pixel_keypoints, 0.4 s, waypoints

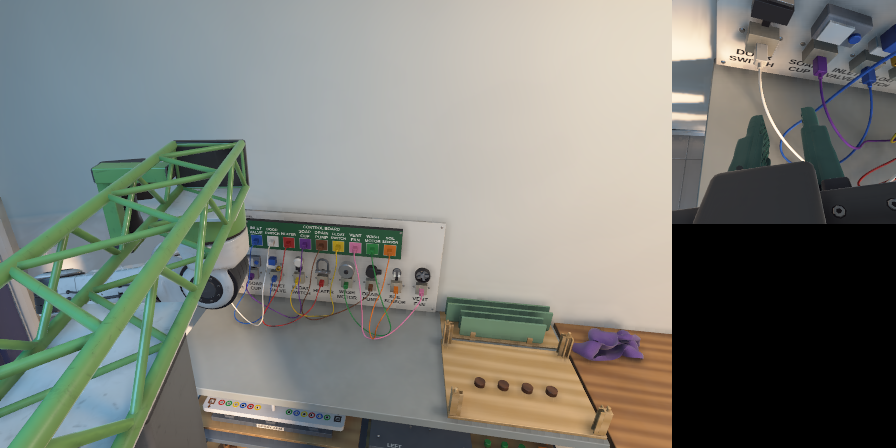R -423 169 1423, 34 32 89, 90 -40 -20, 30. Base. Camera 930, 0 -91 -42

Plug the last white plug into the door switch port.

R349571494374581493381563494 B500500500
